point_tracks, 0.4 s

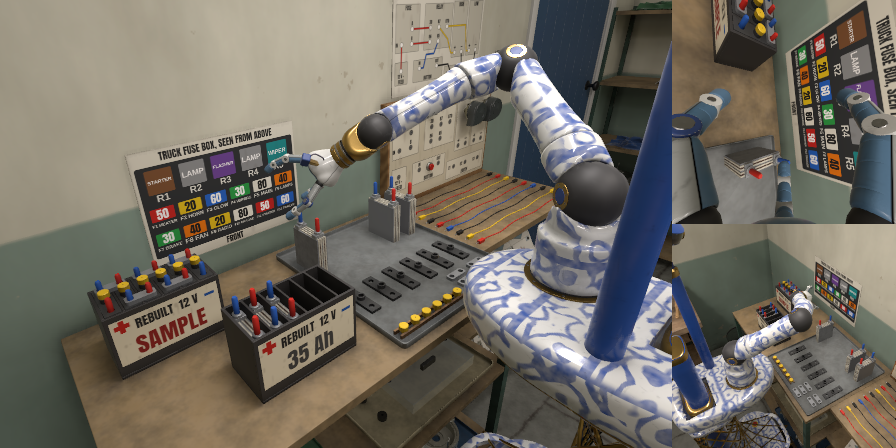R -111 -74 1000, -78 49 40, -13 -74 66, 129, tips 0 -73 146, 62 36 147, -63 37 147. Base. Camera 666, -4 -89 -45
0: (327.1, 164.3, 0.952)
1: (290.1, 214.3, 0.950)
2: (286.8, 171.3, 1.049)
3: (0.000, -0.073, 0.146)
4: (0.062, 0.036, 0.147)
5: (-0.063, 0.037, 0.147)
base: (0.000, 0.000, 0.000)

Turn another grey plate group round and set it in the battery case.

0: (332.8, 153.4, 1.001)
1: (296.0, 195.6, 1.045)
2: (314.6, 155.8, 1.132)
4: (0.063, 0.036, 0.147)
5: (-0.063, 0.036, 0.147)
